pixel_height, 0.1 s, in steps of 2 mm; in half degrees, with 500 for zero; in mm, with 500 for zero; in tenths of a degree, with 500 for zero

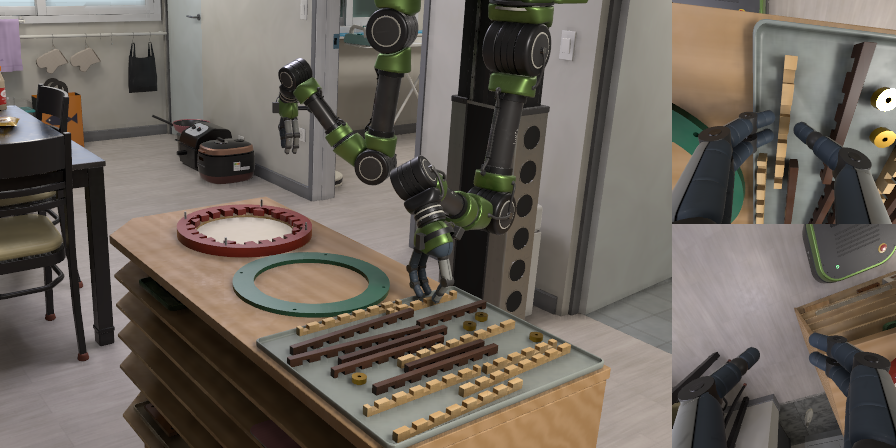R -129 558 2378, 0 100 0, 34 0 -94, 54, tips 0 -36 145, 12 35 147, -12 35 147. L 212 653 1520, 0 100 0, 58 0 -82, 21, tips 0 19 146, 12 -18 147, -12 -18 147. Base. Camera 1527, 1 32 95, 100 -3 0

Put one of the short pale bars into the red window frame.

R286145484500500500499t500500500i500500499m500500499 L429295433500500500501t500500500i500500500m500500500 B500500500
